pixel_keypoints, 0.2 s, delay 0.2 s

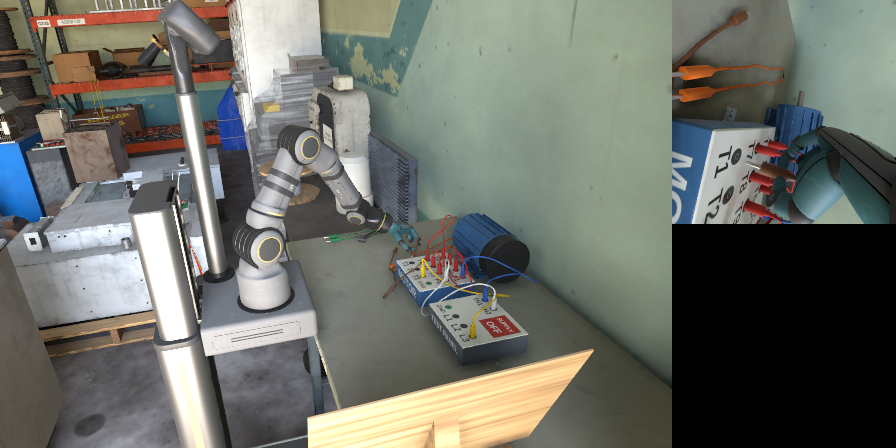R 244 78 1408, 58 79 -21, 72 -37 59, 1, tips 14 29 90, 18 47 92, 5 38 53. Base. Camera 764, -6 -91 -41

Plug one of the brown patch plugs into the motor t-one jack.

R557492503578540505582538501t502511495i500489493m500500500 B500500500
